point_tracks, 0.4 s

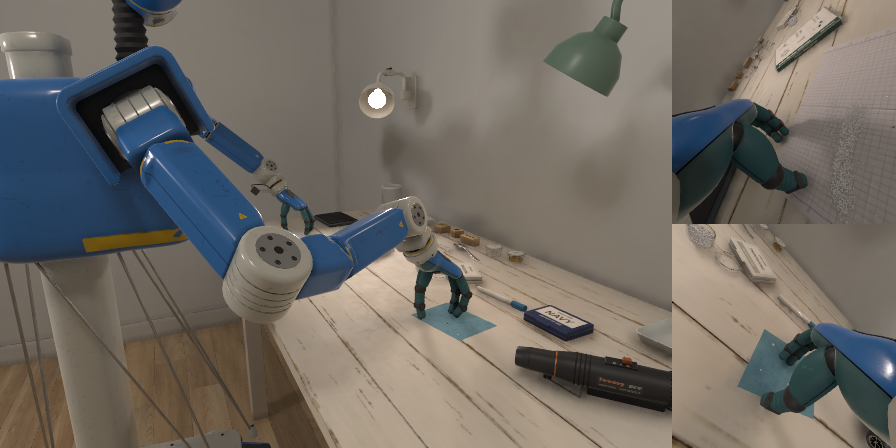R 203 172 937, -4 97 22, 94 -5 35, 57, tips 15 11 124, 21 83 125, 4 83 125. L -131 21 1575, 4 97 25, -94 -5 33, 60, tips 13 -7 124, 21 -83 126, 4 -81 125. Camera 1189, -4 -97 -25
0: (442.3, 251.7, 0.910)
1: (420.1, 311.8, 0.923)
2: (453.5, 307.6, 0.950)
3: (0.015, 0.011, 0.124)
4: (0.021, 0.083, 0.125)
5: (0.004, 0.083, 0.125)
10: (293.3, 193.9, 1.545)
11: (284.8, 228.6, 1.588)
12: (306.7, 229.8, 1.561)
13: (0.013, -0.007, 0.124)
14: (0.021, -0.083, 0.126)
15: (0.004, -0.081, 0.125)

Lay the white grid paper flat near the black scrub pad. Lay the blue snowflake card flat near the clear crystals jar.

0: (442.8, 253.4, 0.912)
1: (419.8, 313.2, 0.925)
2: (453.4, 309.3, 0.952)
3: (0.016, 0.011, 0.124)
4: (0.021, 0.084, 0.125)
5: (0.005, 0.084, 0.126)
10: (294.1, 195.2, 1.545)
11: (287.7, 229.9, 1.586)
12: (304.6, 231.0, 1.565)
13: (0.016, -0.017, 0.124)
14: (0.021, -0.076, 0.125)
15: (0.004, -0.078, 0.125)
